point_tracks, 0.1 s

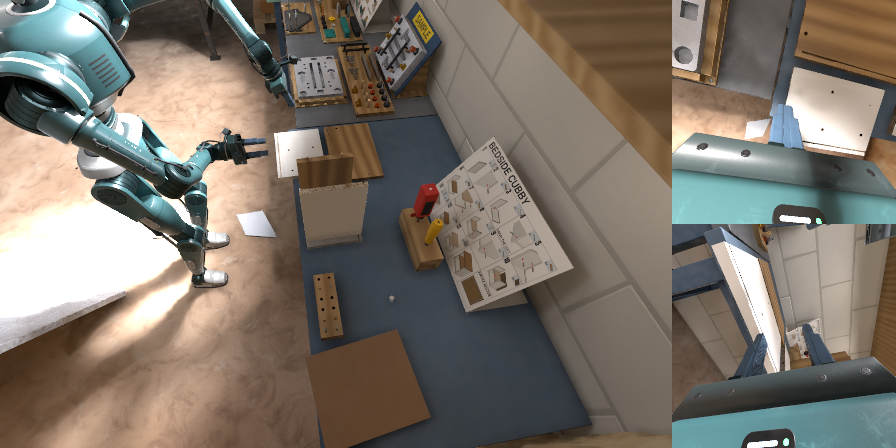R -271 -288 1165, 99 -13 10, 1 -53 -85, 50. L -169 -459 1179, 36 46 81, 17 82 -54, 0. Base. Camera 1712, 1 -53 -85
0: (230.2, 149.7, 1.153)
1: (264.5, 152.9, 1.195)
2: (261.0, 139.1, 1.135)
10: (273.8, 75.4, 1.081)
11: (290.6, 103.7, 1.173)
12: (290.1, 100.5, 1.184)
base: (0.000, 0.000, 0.000)

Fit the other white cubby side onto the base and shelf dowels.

0: (234.4, 155.3, 1.178)
1: (267.9, 158.3, 1.219)
2: (264.7, 145.0, 1.160)
10: (273.8, 75.5, 1.081)
11: (290.6, 103.8, 1.173)
12: (290.2, 100.6, 1.184)
